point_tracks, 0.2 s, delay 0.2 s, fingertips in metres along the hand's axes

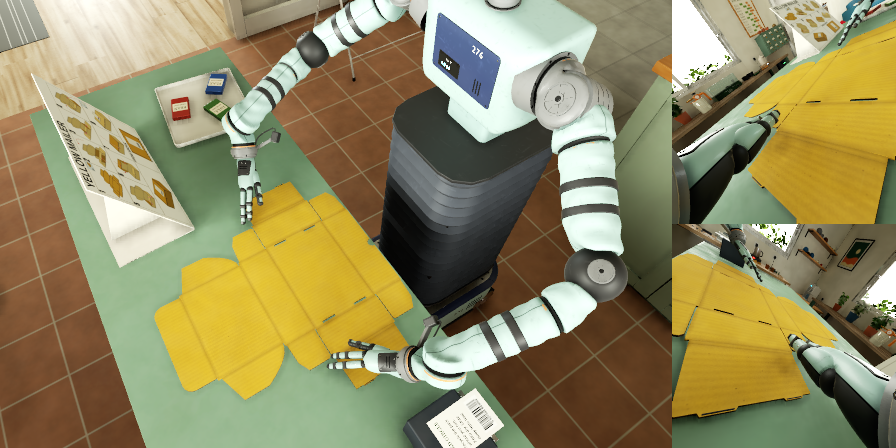R -199 -63 1202, 24 65 72, -21 76 -62, 24, tips 46 87 63, 22 120 81, 3 127 89. L 75 284 963, -9 33 94, 100 1 9, 25, tips 46 -87 63, 22 -120 81, 3 -129 86. Base. Camera 1775, -1 -56 -83
0: (240.3, 164.4, 1.116)
1: (260.9, 192.6, 1.216)
2: (255.7, 204.9, 1.189)
3 thumb: (0.046, 0.087, 0.063)
4 index: (0.022, 0.120, 0.081)
5 middle: (0.003, 0.127, 0.089)
10: (382.0, 356.4, 0.850)
11: (381.9, 359.4, 0.965)
12: (360.6, 359.9, 0.961)
13 thumb: (0.046, -0.087, 0.063)
14 index: (0.022, -0.120, 0.081)
15 middle: (0.003, -0.129, 0.086)
base: (0.000, 0.000, 0.000)

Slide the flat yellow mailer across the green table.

0: (242.4, 169.6, 1.134)
1: (262.5, 197.2, 1.233)
2: (257.3, 209.4, 1.206)
5 middle: (0.003, 0.129, 0.085)
10: (382.0, 359.5, 0.868)
11: (381.9, 362.3, 0.983)
12: (361.0, 362.8, 0.979)
14 index: (0.022, -0.121, 0.081)
15 middle: (0.004, -0.130, 0.084)
